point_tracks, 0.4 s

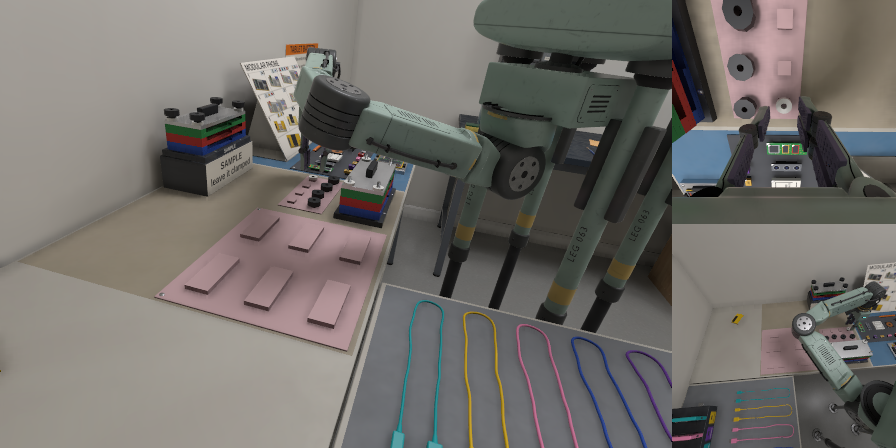R -58 -163 1017, -9 88 46, -96 -20 19, 36. Base. Camera 381, 9 -88 -46
0: (316.4, 116.5, 0.962)
1: (323.2, 163.7, 1.012)
2: (303.3, 160.1, 1.022)
base: (0.000, 0.000, 0.000)

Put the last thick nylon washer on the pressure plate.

0: (315.9, 123.4, 0.970)
1: (322.7, 169.9, 1.020)
2: (303.0, 166.3, 1.030)
